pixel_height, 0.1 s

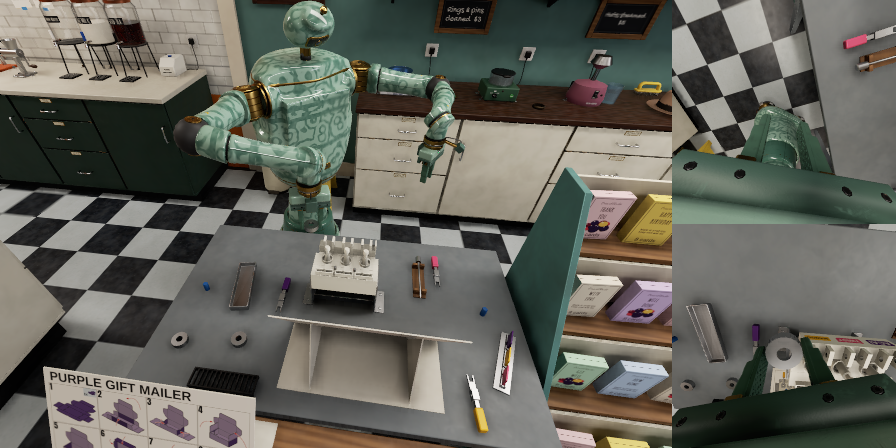R -71 628 725, -1 100 1, 98 1 18, 42. L 326 621 976, -1 100 0, -61 0 -79, 34. Base. Camera 858, 0 66 76, 100 -1 0

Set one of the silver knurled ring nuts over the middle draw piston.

R323227238500491500491 L425176237 B500500500
